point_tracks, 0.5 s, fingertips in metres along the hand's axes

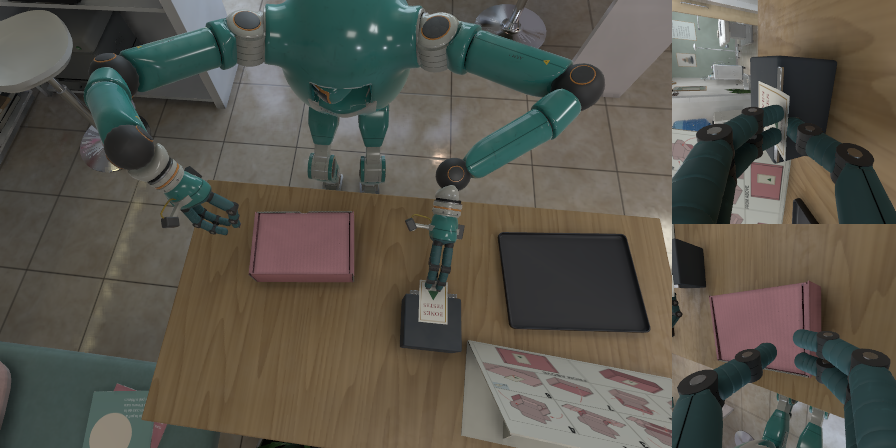R -220 0 766, 50 53 69, -86 18 48, 14, tips 0 -15 143, 12 16 145, -12 17 145. L 213 126 811, -15 98 9, 9 -7 99, 0, tips 0 8 146, 12 -8 147, -12 -9 148. Base. Camera 891, -5 -37 -93
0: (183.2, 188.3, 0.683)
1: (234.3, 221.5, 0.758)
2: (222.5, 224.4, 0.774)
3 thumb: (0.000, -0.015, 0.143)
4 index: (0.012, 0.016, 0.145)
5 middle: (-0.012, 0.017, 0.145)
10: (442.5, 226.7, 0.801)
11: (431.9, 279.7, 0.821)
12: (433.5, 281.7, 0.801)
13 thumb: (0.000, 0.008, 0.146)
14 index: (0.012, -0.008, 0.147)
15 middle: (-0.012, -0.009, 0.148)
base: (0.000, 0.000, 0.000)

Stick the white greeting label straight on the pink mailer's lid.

0: (183.2, 188.4, 0.683)
1: (235.1, 221.4, 0.757)
2: (221.8, 224.7, 0.775)
3 thumb: (0.000, -0.018, 0.146)
4 index: (0.012, 0.017, 0.147)
5 middle: (-0.012, 0.017, 0.147)
10: (442.5, 227.0, 0.801)
11: (431.9, 280.0, 0.821)
12: (433.4, 282.1, 0.802)
13 thumb: (0.000, -0.007, 0.138)
14 index: (0.012, 0.004, 0.141)
15 middle: (-0.012, 0.005, 0.141)
